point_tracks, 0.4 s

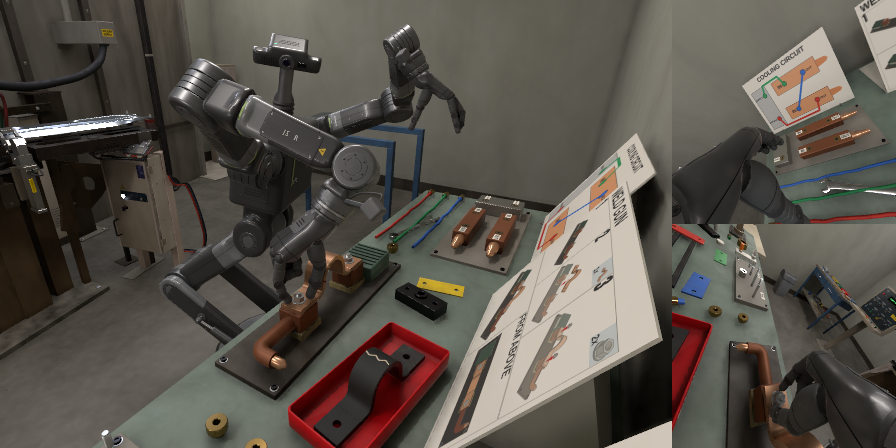R -62 114 631, -1 91 40, -93 14 -33, 13, tips 15 27 125, 16 65 125, 7 45 64, -10 43 56, -22 42 51. L 257 -252 1002, -1 91 41, -96 -12 25, 96, tips 15 12 123, 21 -106 124, 4 -106 125, -13 -107 122, -28 -104 102. Base. Camera 437, 1 -92 -40
0: (295.2, 225.7, 0.582)
1: (307.0, 290.6, 0.636)
2: (287.6, 294.5, 0.625)
3: (0.015, 0.027, 0.125)
4: (0.016, 0.065, 0.125)
5: (0.007, 0.045, 0.064)
6: (-0.010, 0.043, 0.056)
7: (-0.022, 0.042, 0.051)
10: (439.4, 76.8, 0.954)
11: (411.4, 124.8, 1.017)
12: (457.0, 127.4, 0.988)
13: (0.015, 0.012, 0.123)
14: (0.021, -0.106, 0.124)
15: (0.004, -0.106, 0.125)
16: (-0.013, -0.107, 0.122)
17: (-0.028, -0.104, 0.102)
base: (0.000, 0.000, 0.000)

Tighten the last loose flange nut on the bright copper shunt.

0: (294.7, 225.5, 0.582)
1: (300.2, 286.7, 0.646)
2: (293.6, 297.9, 0.616)
3: (0.015, 0.026, 0.125)
4: (0.015, 0.066, 0.125)
5: (0.006, 0.044, 0.069)
6: (-0.010, 0.041, 0.063)
7: (-0.021, 0.039, 0.058)
10: (438.8, 76.5, 0.954)
11: (410.9, 124.5, 1.017)
12: (456.5, 127.0, 0.988)
base: (0.000, 0.000, -0.001)
